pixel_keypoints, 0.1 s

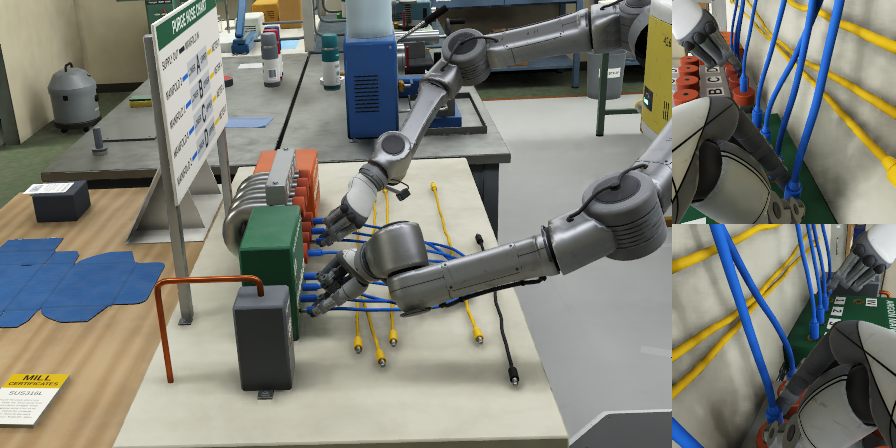R -22 30 1736, -74 61 30, -3 42 -91, 2, tips 16 37 135, 18 62 135, 7 49 68, -11 47 60. L -31 144 1457, -72 64 26, -5 33 -94, 2, tips 16 -38 134, 17 -62 135, 7 -48 67, -12 -47 60. Base. Camera 724, -5 -93 -37

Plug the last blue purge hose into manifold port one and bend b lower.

R530467500488518498487523502t500515496i502486495m500500500r500500500 L529557500480624502480618499t500486496i502513495m500500500r500500500 B500500500
